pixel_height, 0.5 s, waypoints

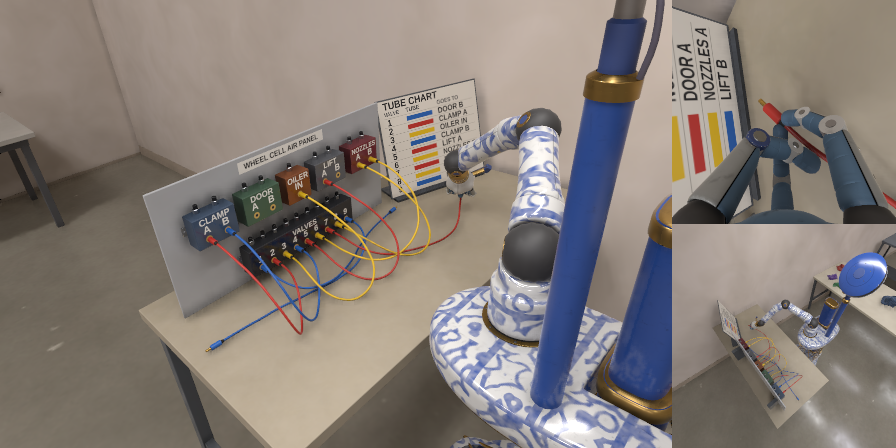R 371 757 1429, 26 72 65, -29 70 -66, 15, tips 0 29 102, 9 0 142, -9 0 143. Base. Camera 814, -5 51 86, 100 9 0

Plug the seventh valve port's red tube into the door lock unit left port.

R464212079479466503485t500500500i486499492m514499492 B500500500
